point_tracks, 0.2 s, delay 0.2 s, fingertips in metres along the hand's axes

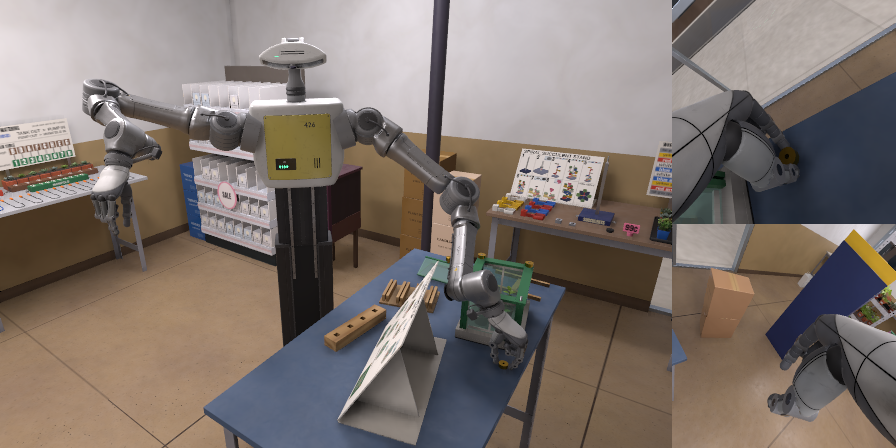R -538 4 1131, 2 93 37, -12 37 -92, 21, tips 14 24 134, 17 77 136, 7 47 80, -11 43 71. L 468 385 1256, -6 91 41, -87 -25 42, 11, tips 15 -31 135, 16 -70 136, 7 -47 80, -11 -43 71. Base. Camera 851, -2 -93 -37
0: (110.7, 178.4, 1.087)
1: (124.9, 221.7, 1.150)
2: (115.6, 227.8, 1.112)
3 thumb: (0.014, 0.024, 0.134)
4 index: (0.017, 0.077, 0.136)
5 middle: (0.007, 0.047, 0.080)
6 ring: (-0.011, 0.043, 0.071)
10: (512.7, 326.3, 1.207)
11: (497.3, 359.3, 1.262)
12: (508.8, 363.5, 1.249)
13 thumb: (0.015, -0.031, 0.135)
14 index: (0.016, -0.070, 0.136)
15 middle: (0.007, -0.047, 0.080)
16 ring: (-0.011, -0.043, 0.071)
base: (0.000, 0.000, 0.000)

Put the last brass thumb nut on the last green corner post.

0: (110.8, 178.4, 1.087)
1: (124.9, 221.7, 1.150)
2: (115.7, 227.7, 1.112)
4 index: (0.016, 0.077, 0.135)
10: (512.4, 326.7, 1.208)
11: (498.9, 360.3, 1.261)
12: (506.3, 363.1, 1.253)
13 thumb: (0.016, -0.044, 0.131)
14 index: (0.018, -0.057, 0.132)
15 middle: (0.007, -0.047, 0.076)
16 ring: (-0.011, -0.043, 0.068)
